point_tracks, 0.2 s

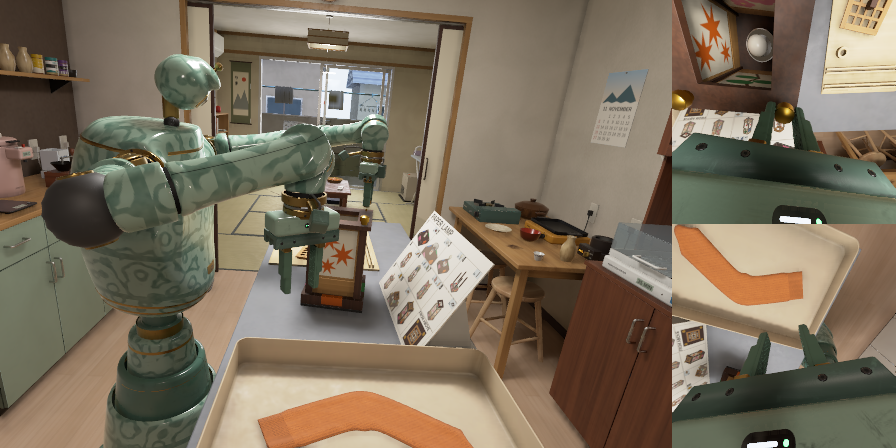R -60 96 631, -8 95 30, -84 10 -53, 40. L 96 -69 1158, -7 95 30, 25 -27 93, 24. Base. Camera 1405, 7 -95 -30
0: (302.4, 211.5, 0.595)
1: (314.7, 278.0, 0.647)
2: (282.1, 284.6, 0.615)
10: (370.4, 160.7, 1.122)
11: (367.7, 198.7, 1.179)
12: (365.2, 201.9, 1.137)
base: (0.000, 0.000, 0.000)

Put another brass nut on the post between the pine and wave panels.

0: (302.4, 211.5, 0.595)
1: (314.7, 277.9, 0.647)
2: (282.1, 284.5, 0.615)
10: (370.5, 161.9, 1.123)
11: (367.5, 200.2, 1.175)
12: (365.6, 202.7, 1.143)
